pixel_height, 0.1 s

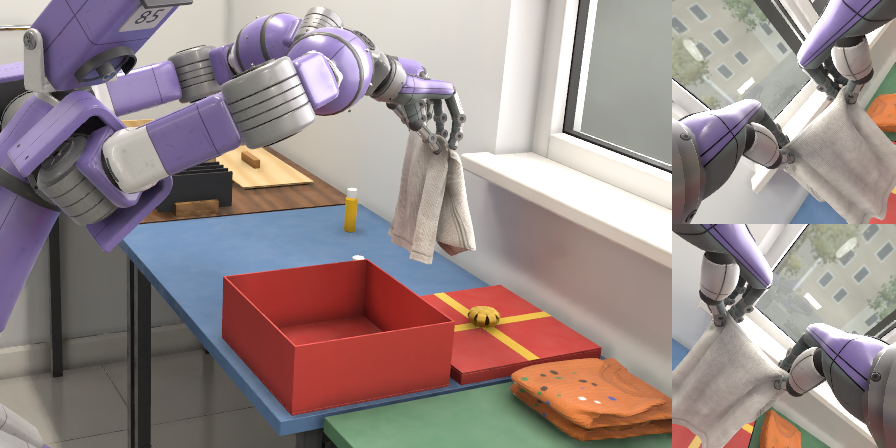R 190 397 1635, 41 91 10, 79 -41 45, 2, tips 14 34 125, 22 50 126, 3 52 127, -12 47 122. L 161 395 1754, 41 91 10, -91 41 5, 1, tips 16 -36 125, 21 -52 126, 4 -52 127, -13 -48 122. Base. Camera 753, 2 32 95, 100 -6 0

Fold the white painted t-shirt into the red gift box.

R441140355500500500498t508546474i495471484m503483490r500500500 L417121358500500500499t506452471i496531483m501517490r500500500 B494485487
